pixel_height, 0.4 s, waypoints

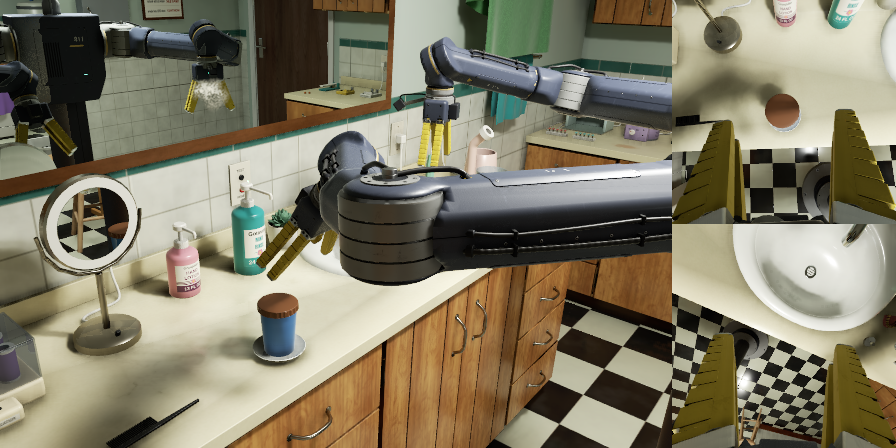R 242 399 1412, 0 100 0, 37 0 93, 110. L -72 462 985, -42 84 34, 63 0 78, 110. Camera 668, 0 37 93, 100 -1 0

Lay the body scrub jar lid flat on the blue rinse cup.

R434161269 L298251224500500499500
